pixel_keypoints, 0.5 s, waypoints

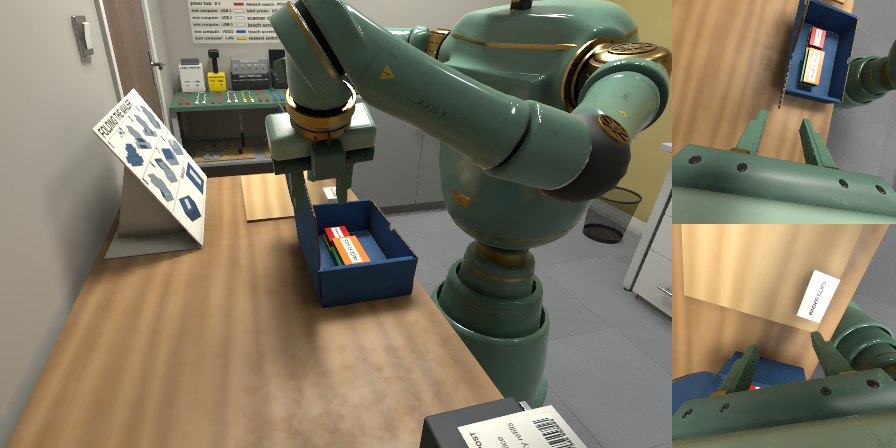R -28 -124 975, -1 88 47, 71 -32 62, 69. L -20 -35 524, -3 60 80, 97 -18 17, 44. Base. Camera 1258, 1 -88 -47

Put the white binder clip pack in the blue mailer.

R485340526483425513487405535 L484345500 B500500500
